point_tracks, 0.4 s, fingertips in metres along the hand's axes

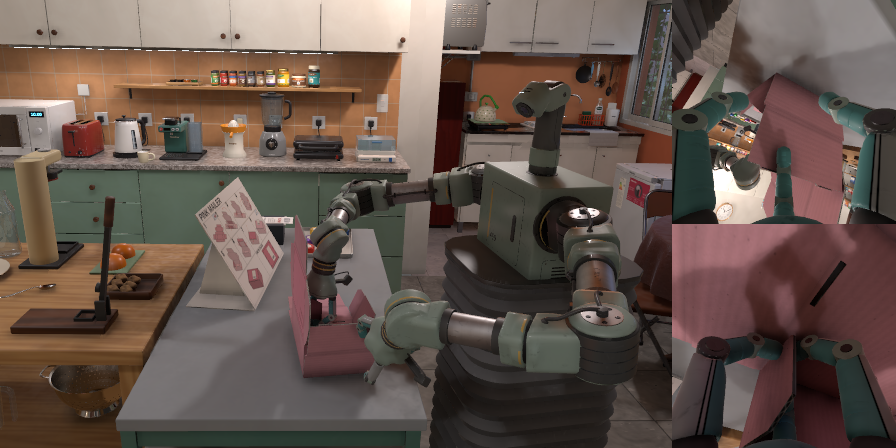R -61 257 1429, -19 94 28, 14 31 -94, 0, tips 0 -10 131, 5 5 132, -5 5 132. L 84 258 1112, -15 44 88, -40 79 -46, 80, tips 0 48 147, 42 -24 147, -41 -24 147. Base. Camera 693, 2 -95 -31
0: (319.8, 280.6, 1.395)
1: (310.9, 321.4, 1.438)
2: (311.7, 325.2, 1.419)
3 thumb: (0.000, -0.010, 0.131)
4 index: (0.005, 0.005, 0.132)
5 middle: (-0.005, 0.005, 0.132)
10: (391.6, 336.6, 1.006)
11: (367.6, 375.3, 1.089)
12: (386.1, 330.2, 1.135)
13 thumb: (0.000, 0.048, 0.147)
14 index: (0.042, -0.024, 0.147)
15 middle: (-0.041, -0.024, 0.147)
base: (0.000, 0.000, 0.000)

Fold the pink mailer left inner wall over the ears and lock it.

0: (319.9, 286.8, 1.401)
1: (310.8, 326.4, 1.449)
2: (312.1, 332.1, 1.420)
3 thumb: (0.000, 0.007, 0.119)
4 index: (-0.014, -0.008, 0.110)
5 middle: (0.014, -0.009, 0.111)
10: (396.5, 324.3, 1.047)
11: (364.9, 360.7, 1.126)
12: (386.8, 320.7, 1.176)
13 thumb: (0.000, 0.047, 0.146)
